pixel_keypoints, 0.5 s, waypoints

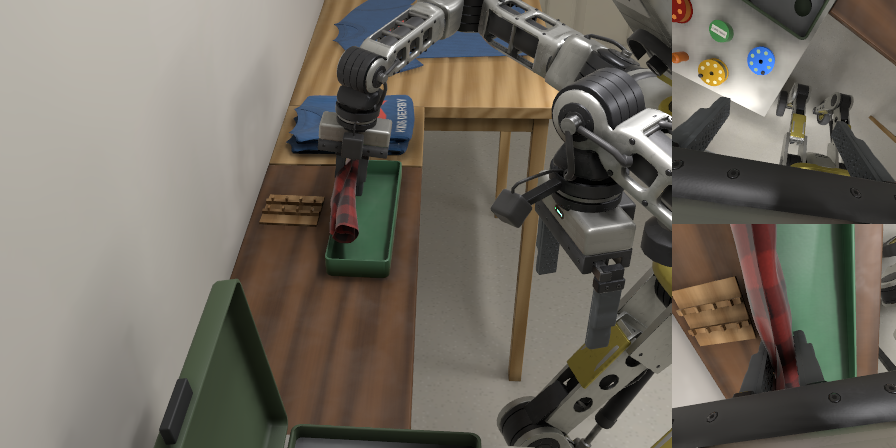R 23 -63 1412, -8 82 57, 99 14 -6, 22. L 236 73 858, 4 83 56, -20 -54 82, 110. Camera 808, -4 -83 -56

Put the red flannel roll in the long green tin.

R526359504508451504530456504 L746457500
